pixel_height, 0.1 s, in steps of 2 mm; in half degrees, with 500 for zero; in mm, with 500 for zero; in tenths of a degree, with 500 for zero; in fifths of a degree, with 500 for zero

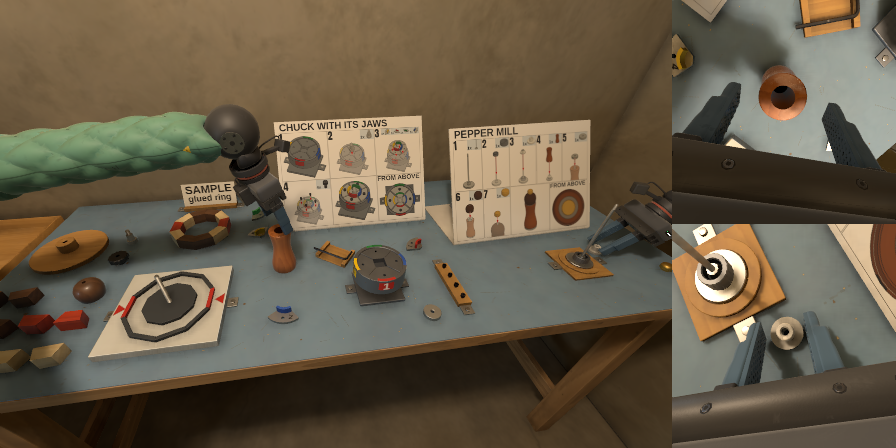R 675 479 565, -62 79 7, 12 0 99, 37. L -131 361 514, 21 97 16, 62 0 -79, 78. Base. Head 12 36. Camera 1354, 0 59 81, 100 0 0

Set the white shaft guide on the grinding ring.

R599243437500500500465 B500500500
